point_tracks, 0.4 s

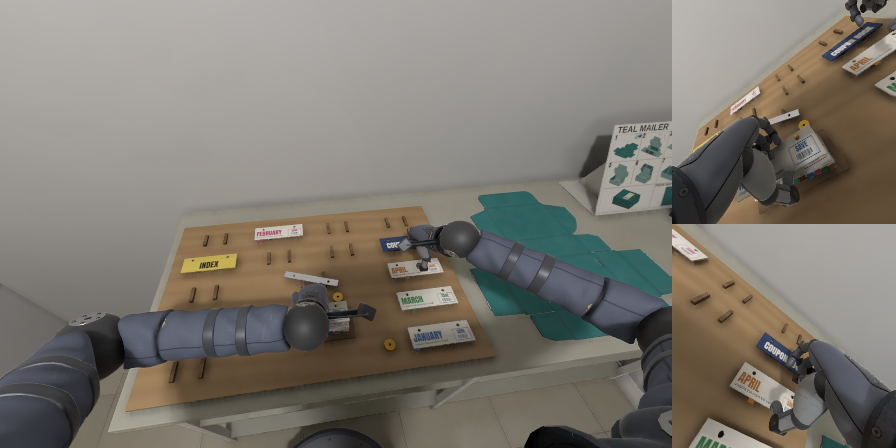R 215 87 746, 0 68 74, -13 -73 67, 37, tips 15 11 113, 15 82 114, 6 43 74, -10 41 65, -22 39 59. L -32 216 644, 7 68 73, 13 72 -68, 26, tips 16 -18 107, 16 -75 107, 6 -43 69, -10 -41 62, -21 -40 55. Base. Camera 1550, 0 -68 -73
0: (423.7, 225.4, 0.658)
1: (416.8, 263.3, 0.727)
2: (410.1, 246.6, 0.766)
3: (0.015, 0.011, 0.113)
4: (0.015, 0.082, 0.114)
5: (0.006, 0.043, 0.074)
6: (-0.010, 0.041, 0.065)
7: (-0.022, 0.039, 0.059)
10: (315.2, 288.7, 0.556)
11: (322.5, 323.7, 0.628)
12: (320.6, 305.2, 0.659)
13: (0.016, -0.018, 0.107)
14: (0.016, -0.075, 0.107)
15: (0.006, -0.043, 0.069)
16: (-0.010, -0.041, 0.062)
17: (-0.021, -0.040, 0.055)
base: (0.000, 0.000, 0.000)

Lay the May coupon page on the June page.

0: (423.6, 225.3, 0.658)
1: (416.7, 263.3, 0.727)
2: (410.1, 246.6, 0.766)
3: (0.015, 0.012, 0.113)
5: (0.006, 0.044, 0.074)
7: (-0.021, 0.039, 0.059)
10: (315.0, 293.4, 0.571)
11: (322.6, 326.8, 0.643)
12: (320.7, 309.0, 0.674)
